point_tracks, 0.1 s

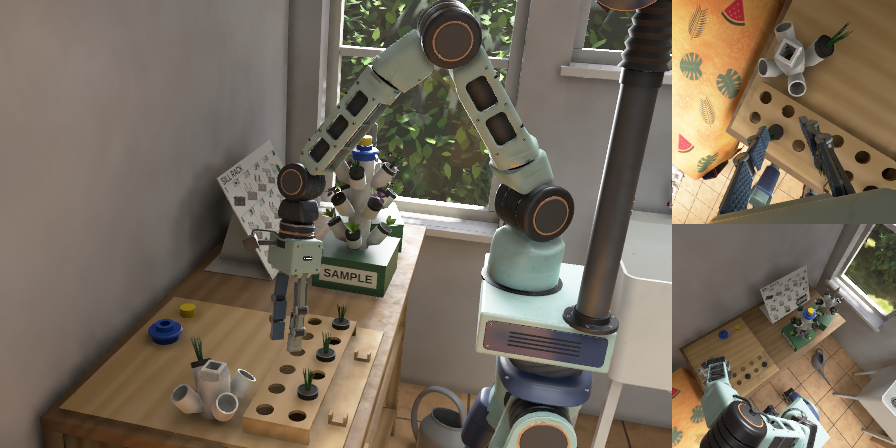R -91 201 1236, -11 98 15, -53 -18 83, 54. Base. Camera 790, 5 -93 -36
0: (291.7, 268.8, 1.218)
1: (295.0, 339.4, 1.205)
2: (275.9, 326.6, 1.267)
base: (0.000, 0.000, 0.000)

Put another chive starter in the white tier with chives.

0: (304.5, 282.6, 1.186)
1: (310.9, 353.3, 1.191)
2: (291.5, 335.6, 1.251)
